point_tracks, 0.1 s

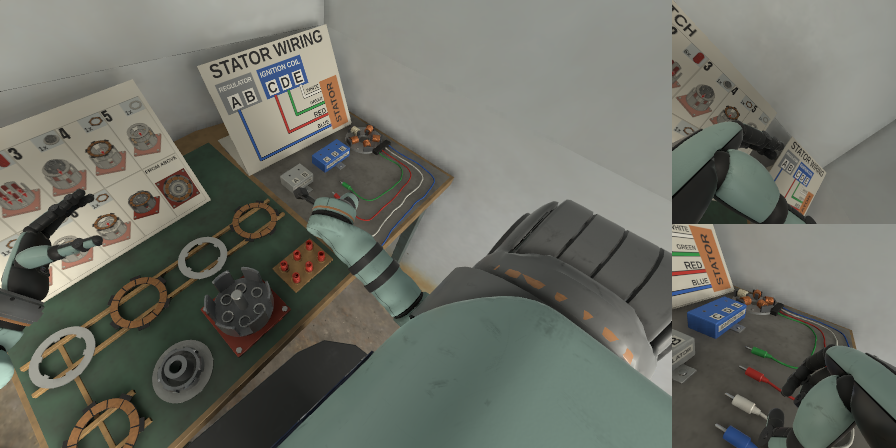R -2 -34 730, -34 19 92, 76 -53 39, 9, tips 15 24 91, 15 55 91, 5 37 62. L -336 -8 407, 78 -58 22, 60 62 -50, 81, tips 13 10 103, 18 -89 104, 3 -89 105. Base. Camera 634, 5 -56 -83
0: (354.1, 195.5, 0.620)
1: (329.6, 212.0, 0.725)
2: (338.6, 206.0, 0.736)
3: (0.015, 0.024, 0.091)
4: (0.015, 0.055, 0.091)
5: (0.005, 0.037, 0.062)
10: (-6.6, 271.5, 0.380)
11: (93.1, 241.2, 0.381)
12: (79.3, 195.5, 0.432)
13: (0.013, 0.010, 0.103)
14: (0.018, -0.089, 0.104)
15: (0.003, -0.089, 0.105)
base: (0.000, 0.000, 0.000)

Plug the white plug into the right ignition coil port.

0: (351.2, 196.3, 0.623)
1: (327.1, 212.6, 0.727)
2: (336.3, 206.5, 0.739)
10: (-6.3, 271.4, 0.380)
11: (93.3, 241.1, 0.382)
12: (79.4, 195.4, 0.432)
